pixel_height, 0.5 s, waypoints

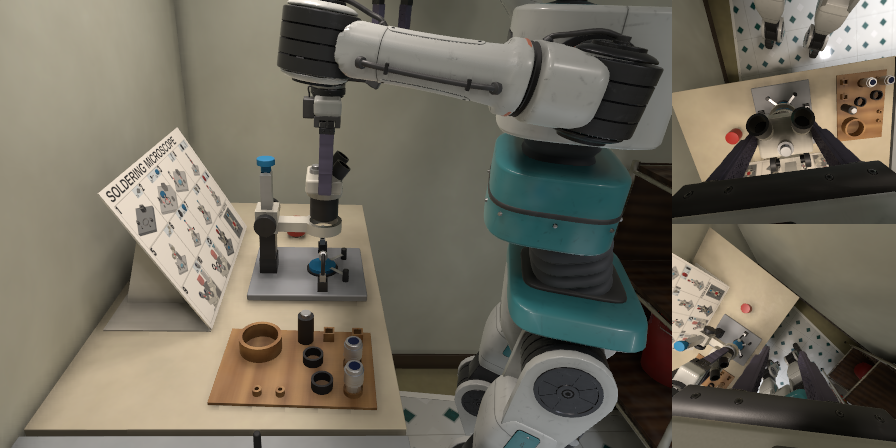R 122 101 1082, 0 100 0, 87 0 49, 53. L -13 310 847, -1 100 0, 2 0 -100, 92. Base. Camera 535, 1 43 90, 100 -3 0

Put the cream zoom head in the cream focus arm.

R388056435 L324181219501499500490
